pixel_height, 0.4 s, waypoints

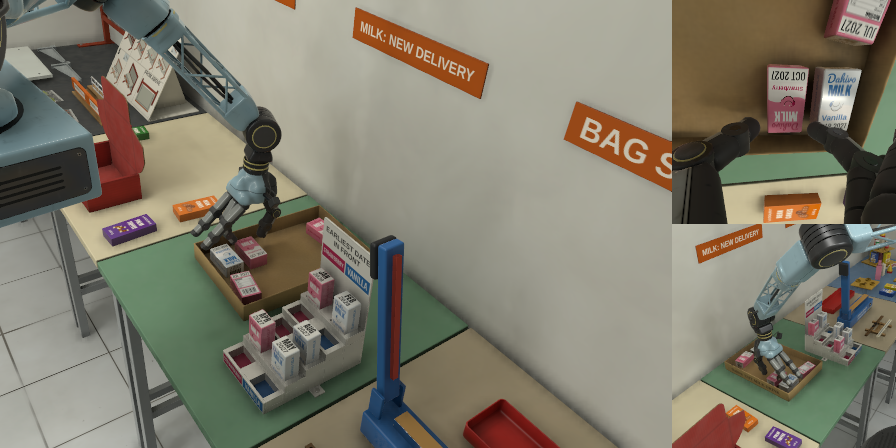R -148 863 1189, -10 99 -6, -81 -12 -57, 56, tips 0 -41 176, 30 125 157, 0 38 178, -30 122 159. Camera 925, 5 57 82, 100 -8 0

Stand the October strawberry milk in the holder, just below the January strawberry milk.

R248237045501504499501t500500500i500500501m500500500r500503497
